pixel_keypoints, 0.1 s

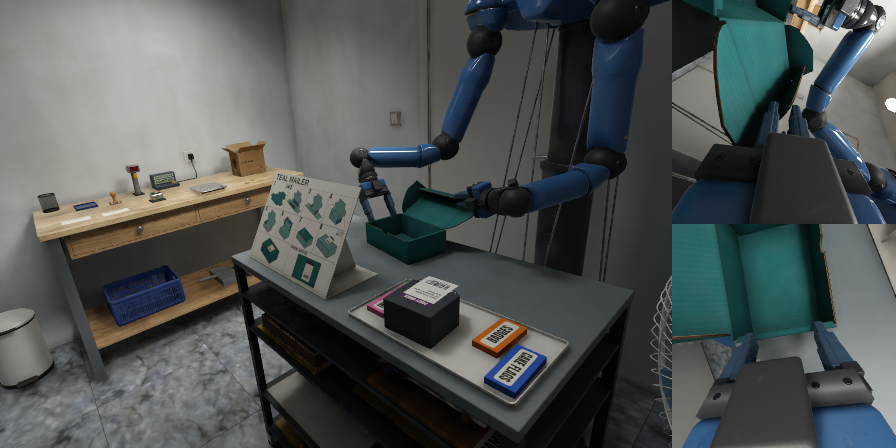R 160 -32 1318, 33 93 -19, -88 23 -42, 81. L 389 -78 1172, -30 -10 95, -33 -92 -20, 18. Base. Camera 500, -9 -94 -33

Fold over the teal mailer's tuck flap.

R533443501558484504531496502 L652457491626444494625467491 B500500500
